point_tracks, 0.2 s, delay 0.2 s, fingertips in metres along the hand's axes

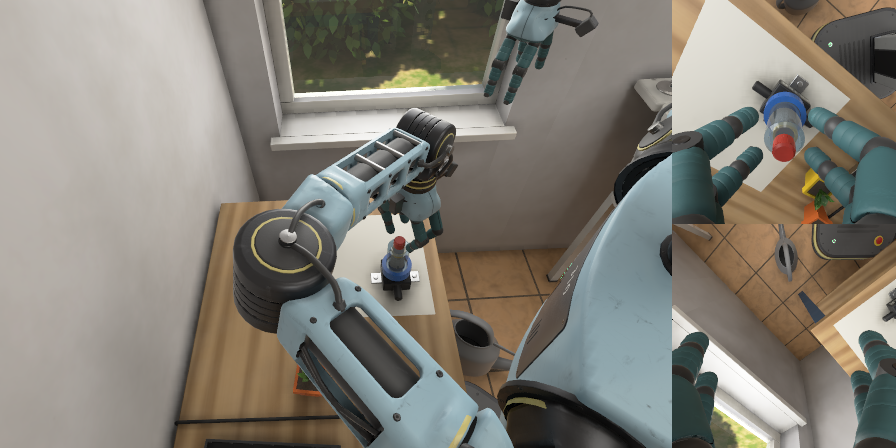R 325 -269 749, 4 61 79, -63 63 -45, 112, tips 19 -66 131, 19 66 131, -19 66 131, -19 -66 131. L 132 14 755, 4 61 79, 60 62 -50, 37, tips 19 26 131, 19 -27 131, -19 -26 131, -19 26 131. Base. Camera 1555, -4 -61 -79
0: (537.3, 6.4, 0.654)
1: (529.7, 58.1, 0.779)
2: (498.2, 92.0, 0.719)
3 thumb: (0.019, -0.066, 0.131)
4 index: (0.019, 0.066, 0.131)
5 middle: (-0.019, 0.066, 0.131)
6 ring: (-0.019, -0.066, 0.131)
10: (414.6, 185.9, 0.660)
11: (418.1, 240.7, 0.741)
12: (396.4, 221.0, 0.770)
13 thumb: (0.019, 0.026, 0.131)
14 index: (0.019, -0.027, 0.131)
15 middle: (-0.019, -0.026, 0.131)
16 ring: (-0.019, 0.026, 0.131)
base: (0.000, 0.000, 0.000)

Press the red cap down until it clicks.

0: (537.3, 6.4, 0.654)
1: (529.7, 58.0, 0.779)
2: (498.2, 92.0, 0.719)
10: (415.5, 181.6, 0.652)
11: (418.7, 237.4, 0.732)
12: (397.1, 217.8, 0.761)
